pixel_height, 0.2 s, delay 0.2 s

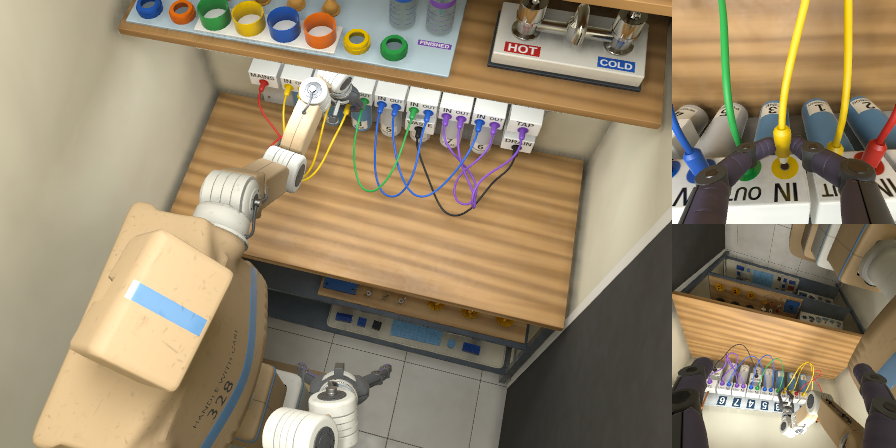R -50 1086 240, 2 87 48, -100 0 3, 126, tips 0 -74 146, 0 74 147. L -52 1414 1031, 7 95 29, -96 -1 27, 10, tips 0 12 146, 0 -14 146. Base. Camera 1622, -5 90 43, 100 6 0

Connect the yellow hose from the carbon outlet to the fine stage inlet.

R343368536t500500500i500500500 L346104208492500501490t500481490i500529485 B500500500
